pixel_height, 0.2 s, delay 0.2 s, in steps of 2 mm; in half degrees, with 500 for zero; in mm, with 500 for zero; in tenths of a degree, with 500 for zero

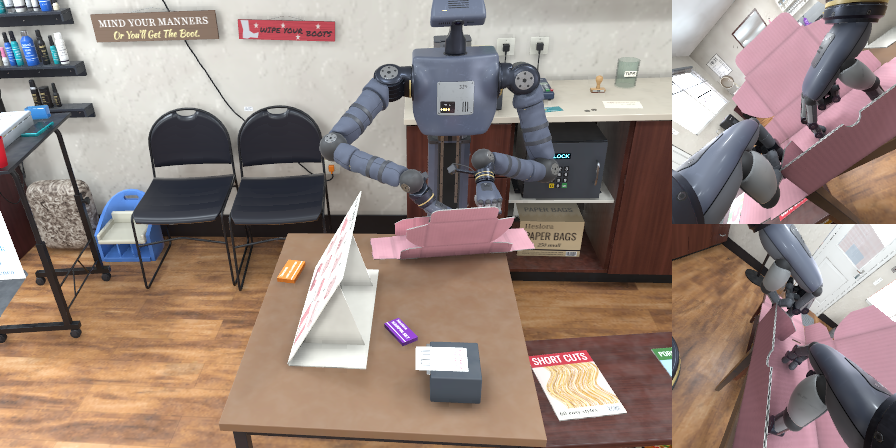R 283 1012 1649, 1 100 -3, 95 -2 -32, 85, tips 14 -5 124, 23 96 125, 5 93 125, -10 40 66, -22 39 60. L 401 985 1670, -3 95 -32, 6 32 95, 0, tips 18 -44 80, 17 -47 124, 6 -44 75, -10 -40 66, -22 -39 60. Base. Camera 1828, -3 49 87, 100 6 0

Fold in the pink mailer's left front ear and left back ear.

R445240402503499502502t502505501i500500500m502514501r500500500l501500500 L491224421501500499500t504500500i499497501m500500500r500500500l500500500 B500500499
